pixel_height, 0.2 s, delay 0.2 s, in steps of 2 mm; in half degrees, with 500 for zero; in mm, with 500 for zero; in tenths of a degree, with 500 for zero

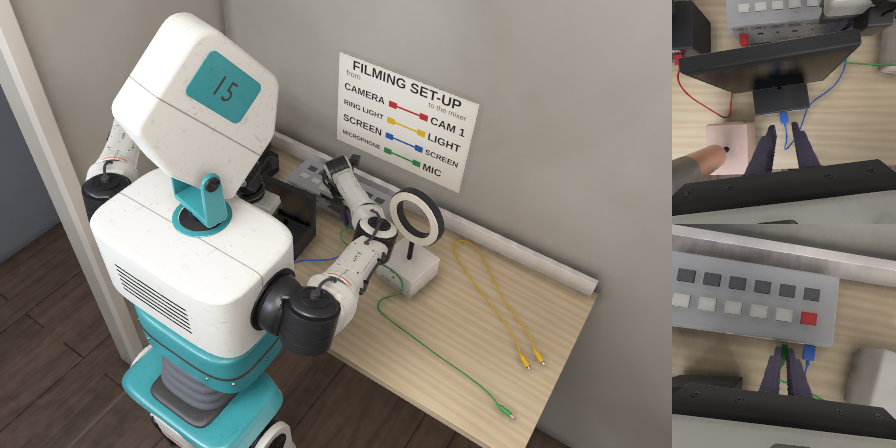R 71 1219 1181, 16 96 23, 82 0 -57, 11. L -157 1136 1072, 11 97 21, 87 0 -49, 29. Base. Camera 2049, 2 72 69, 100 -2 0

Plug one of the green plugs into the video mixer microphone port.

R352219415501500499489 L264228456500500500500 B500500500
